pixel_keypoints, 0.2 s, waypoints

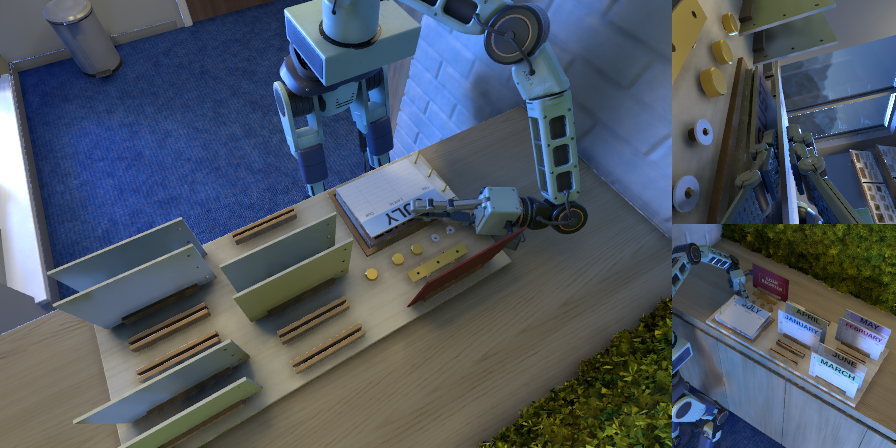R 174 -30 731, -99 -4 10, -7 -49 -87, 10. Base. Camera 687, 3 -49 -87

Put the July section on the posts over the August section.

R644479499584482495586473503 B500500500
